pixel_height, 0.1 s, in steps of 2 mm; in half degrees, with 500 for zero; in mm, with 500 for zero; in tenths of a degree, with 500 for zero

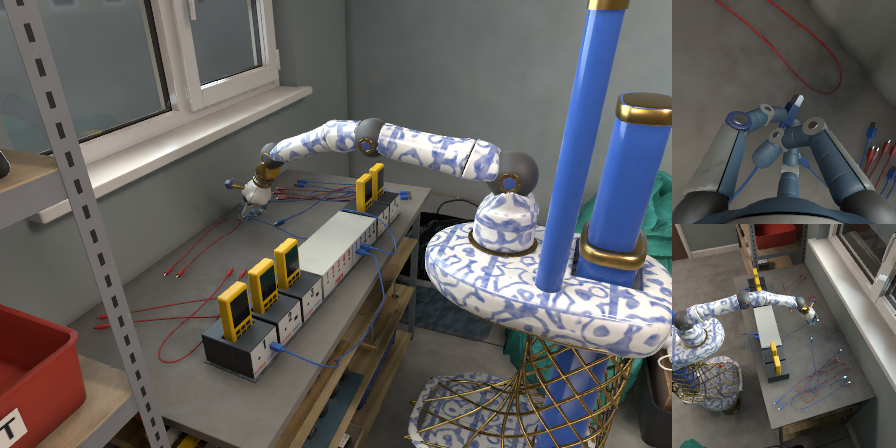R -309 668 1329, -45 87 20, 27 -7 96, 12, tips 0 -5 143, -18 -11 96, -4 16 146. Base. Camera 1501, -2 47 88, 100 4 0

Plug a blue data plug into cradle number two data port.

R245216416500500500502t500519487i500500500m509475489 B499502500
